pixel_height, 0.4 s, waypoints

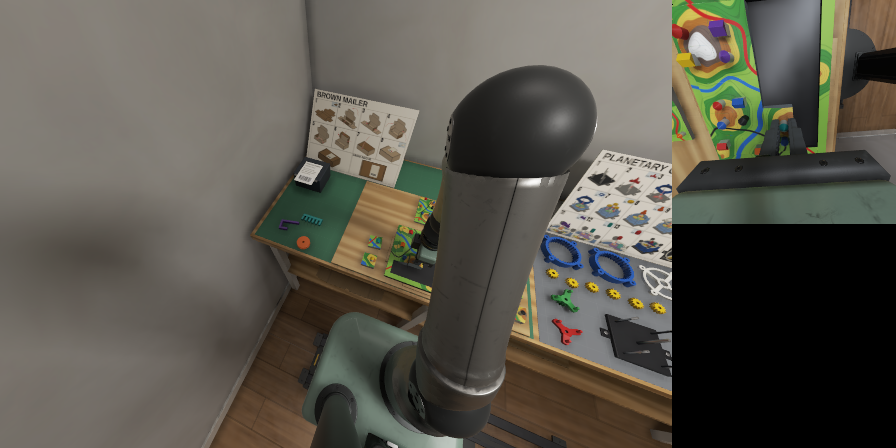R 263 663 297, 0 100 0, -37 0 -93, 12. Base. Camera 724, 0 84 55, 100 0 0

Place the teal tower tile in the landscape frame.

R415258051500500500488 B500500500
